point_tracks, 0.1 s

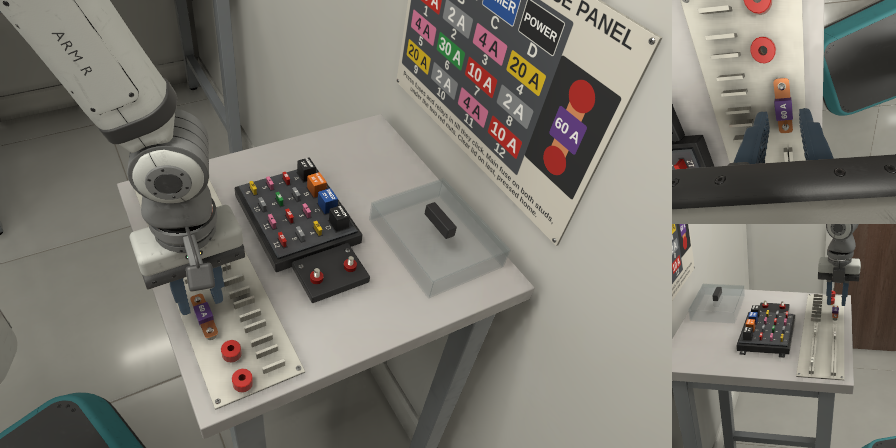R -166 89 698, -5 68 73, -89 30 -33, 30. Camera 626, 5 -68 -73
0: (184.8, 229.8, 0.611)
1: (218.6, 289.4, 0.707)
2: (178.7, 303.2, 0.690)

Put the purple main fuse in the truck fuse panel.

0: (186.5, 237.4, 0.620)
1: (219.6, 295.3, 0.716)
2: (180.2, 309.0, 0.699)
